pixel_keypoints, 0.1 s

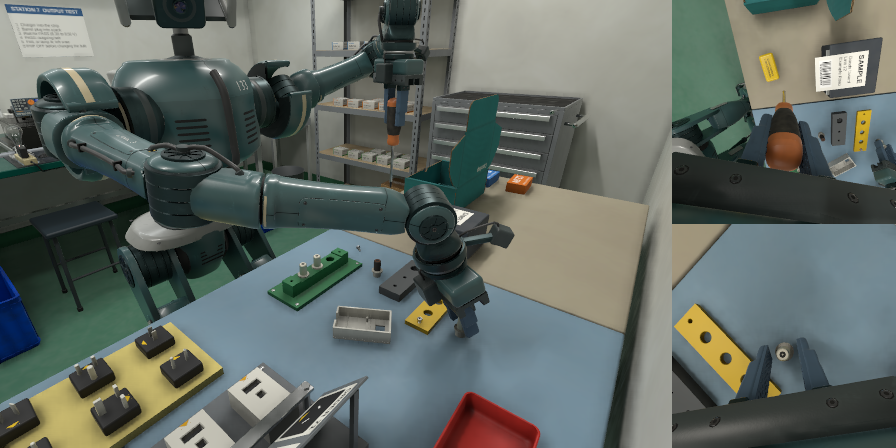R 196 148 564, 39 77 50, 29 41 -86, 30. L 129 -232 806, 0 90 43, 49 37 -79, 29. Base. Camera 413, -1 -90 -43

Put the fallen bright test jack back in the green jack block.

R606558502620634479628647525 L561254500560344514554341486 B500500500
